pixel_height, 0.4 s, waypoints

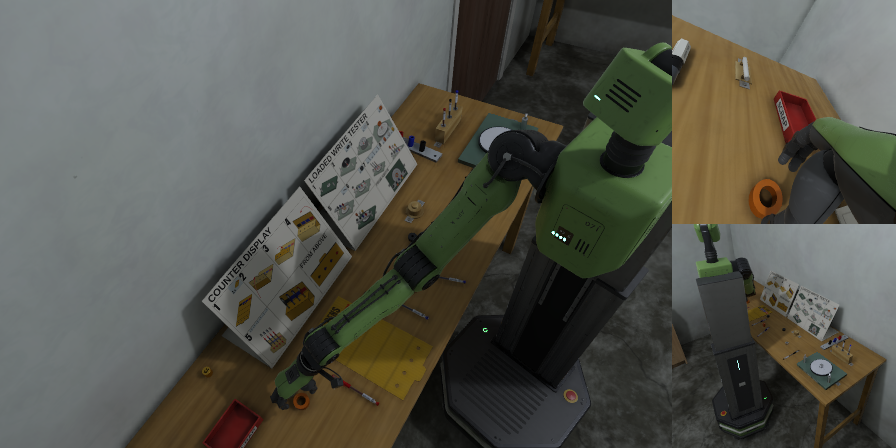R -242 1245 377, 0 100 0, -92 0 -38, 60, tips 15 9 124, 24 84 125, 6 84 125, -10 40 66. Base. Camera 1294, -9 80 59, 99 11 0

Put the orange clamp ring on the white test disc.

R300399015500498501501t500500500i500500500m500500500r500500500 B500500500
